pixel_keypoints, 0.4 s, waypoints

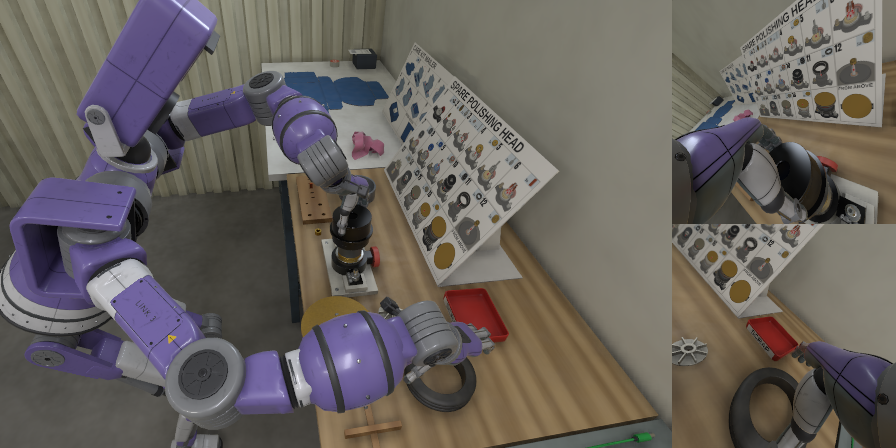R 198 256 710, -5 74 67, 87 -30 40, 96, tips 15 -35 108, 21 128 108, 4 129 110, -12 129 106. L 36 -13 858, -3 76 64, -50 55 -67, 80, tips 16 0 125, 21 -95 126, 4 -95 126, -13 -90 121. Base. Camera 703, 3 -76 -65

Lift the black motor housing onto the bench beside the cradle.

R621649500t500500500i500500500m500500500r500500500 L520387454500470474532451443t500473499i500519501m501508500r500500500
